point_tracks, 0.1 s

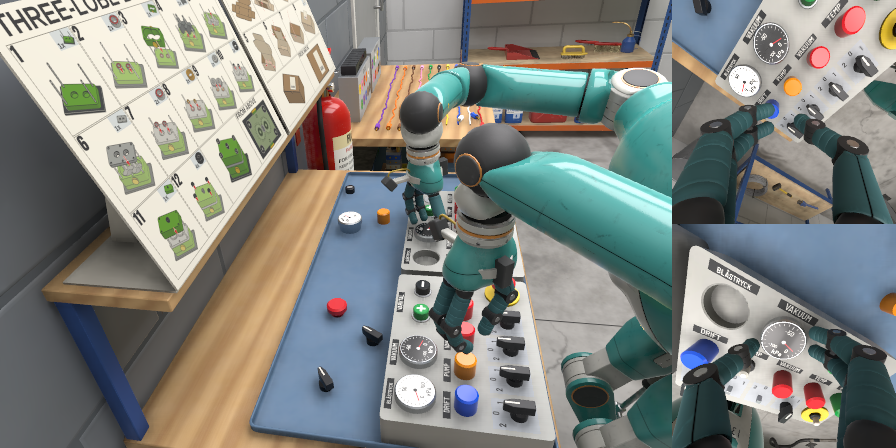R 182 0 948, 15 82 55, -34 -48 81, 54, tips 0 -36 146, 12 35 147, -12 36 147. L 171 134 596, 8 84 54, 89 -30 34, 21, tips 0 20 145, 12 -18 147, -12 -19 147. Base. Camera 1435, -8 -84 -54
0: (423.3, 170.1, 0.882)
1: (436.0, 232.5, 0.918)
2: (417.4, 214.5, 0.978)
3: (0.000, -0.036, 0.146)
4: (0.012, 0.035, 0.147)
5: (-0.012, 0.036, 0.147)
10: (480.5, 252.5, 0.531)
11: (484.8, 323.7, 0.603)
12: (458.8, 336.2, 0.589)
13: (0.000, 0.020, 0.145)
14: (0.012, -0.018, 0.147)
15: (-0.012, -0.019, 0.147)
base: (0.000, 0.000, 0.000)

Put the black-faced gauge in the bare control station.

0: (422.3, 163.9, 0.886)
1: (434.9, 227.6, 0.919)
2: (414.6, 208.0, 0.985)
3: (0.000, -0.040, 0.146)
4: (0.012, 0.039, 0.147)
5: (-0.012, 0.039, 0.147)
10: (480.8, 252.3, 0.531)
11: (485.1, 323.6, 0.603)
12: (459.1, 336.0, 0.589)
13: (0.000, 0.019, 0.146)
14: (0.012, -0.019, 0.147)
15: (-0.012, -0.018, 0.147)
